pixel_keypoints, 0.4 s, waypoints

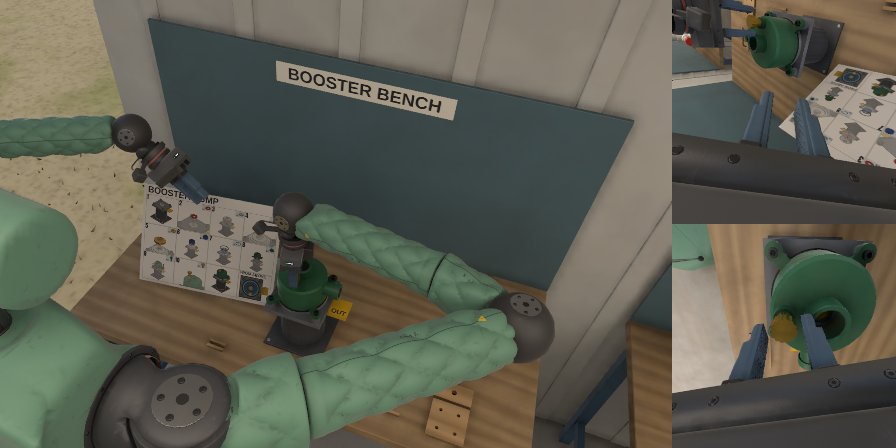R -99 124 1253, -4 71 70, 11 -69 71, 36. L -329 -67 1256, 66 67 33, -65 30 70, 24. Base. Camera 1997, 4 -71 -70

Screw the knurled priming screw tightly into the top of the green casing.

R457524500465585504451564496 L326405500360462500368453500
